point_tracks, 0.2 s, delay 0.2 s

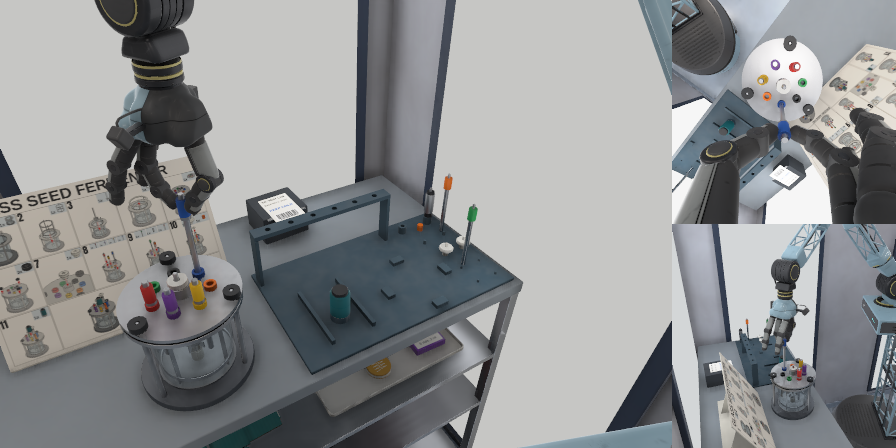R -231 -39 686, -5 81 58, -93 -24 26, 12, tips 0 -19 175, 30 94 176, 0 17 177, -30 95 176. Camera 690, -1 -82 -58
0: (167.0, 121.8, 0.616)
1: (189.6, 199.5, 0.682)
2: (171.5, 194.6, 0.690)
3: (0.000, -0.019, 0.175)
4: (0.030, 0.094, 0.176)
5: (0.000, 0.017, 0.177)
6: (-0.030, 0.095, 0.176)

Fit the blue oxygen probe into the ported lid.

0: (174.8, 154.5, 0.644)
1: (192.5, 225.2, 0.711)
2: (181.6, 222.0, 0.717)
3: (0.000, -0.006, 0.170)
5: (0.000, -0.004, 0.168)
